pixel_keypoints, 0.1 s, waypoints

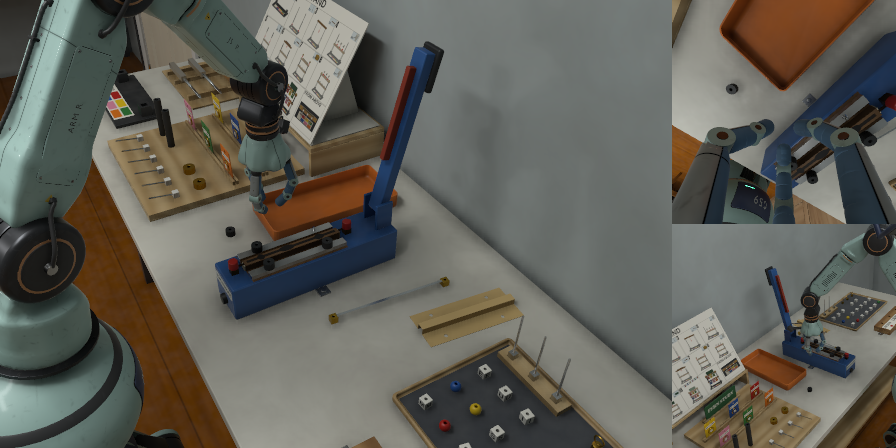R -131 -46 1229, -1 78 62, 66 47 -59, 27, tips 0 -22 147, 18 11 146, -19 11 147. Base. Camera 863, 0 -78 -62

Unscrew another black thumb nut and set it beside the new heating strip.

R447394486447461492452486482t500501500i500500500m501500500 B500500500
